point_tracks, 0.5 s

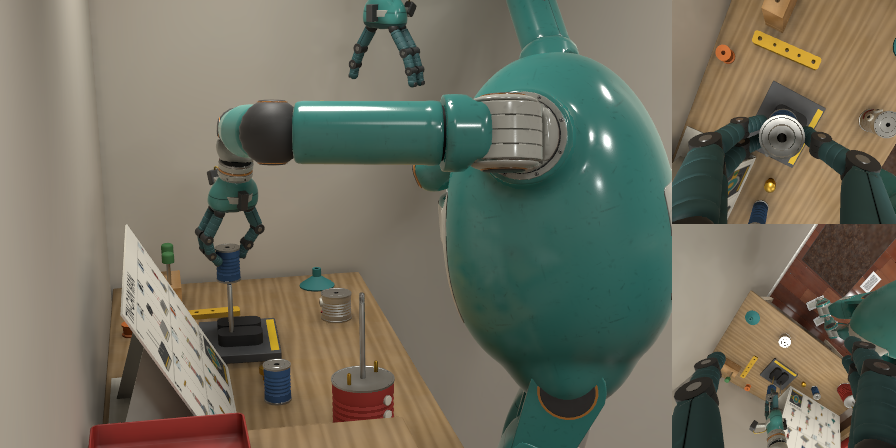R 91 -279 2094, 1 96 28, 76 17 -63, 126, tips 0 -75 146, 12 74 147, -12 74 147. L -188 51 1966, -11 89 43, 85 -14 51, 34, tips 0 25 145, 12 -26 146, -12 -26 146. Base. Camera 745, -2 -96 -27
0: (383.7, 8.6, 2.061)
1: (353.5, 70.3, 2.140)
2: (415.0, 77.3, 2.048)
3: (0.000, -0.075, 0.146)
4: (0.012, 0.074, 0.147)
5: (-0.012, 0.074, 0.147)
10: (232.9, 189.8, 1.914)
11: (241.7, 249.5, 1.979)
12: (214.0, 254.2, 1.952)
13: (0.000, 0.025, 0.145)
14: (0.012, -0.026, 0.146)
15: (-0.012, -0.026, 0.146)
base: (0.000, 0.000, 0.000)

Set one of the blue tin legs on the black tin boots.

0: (383.7, 8.7, 2.061)
1: (353.5, 70.3, 2.140)
2: (415.0, 77.3, 2.048)
10: (234.0, 211.8, 1.924)
11: (239.0, 271.1, 1.986)
12: (219.1, 274.7, 1.967)
13: (0.000, 0.002, 0.136)
14: (0.012, -0.007, 0.140)
15: (-0.012, -0.007, 0.140)
